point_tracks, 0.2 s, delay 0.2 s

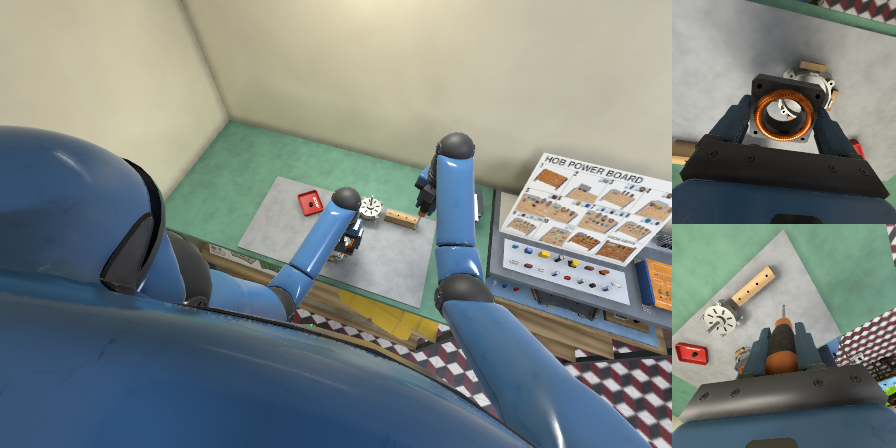R 261 -51 801, 0 50 87, 71 61 -35, 30. L 27 52 909, 0 50 87, -94 -29 17, 80. Base. Head 25 60. Camera 912, 0 -49 -87
0: (438.6, 179.0, 0.697)
1: (418.1, 200.4, 0.810)
2: (432.3, 210.6, 0.792)
10: (344.3, 220.3, 0.805)
11: (329.1, 234.4, 0.918)
12: (357.9, 243.4, 0.901)
base: (0.000, 0.000, 0.000)
head: (0.441, 1.053)

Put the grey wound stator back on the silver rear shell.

0: (438.8, 179.1, 0.696)
1: (419.0, 201.1, 0.808)
2: (431.6, 210.1, 0.792)
10: (332.4, 217.2, 0.809)
11: (320.4, 231.8, 0.920)
12: (345.2, 239.6, 0.906)
head: (0.438, 1.053)
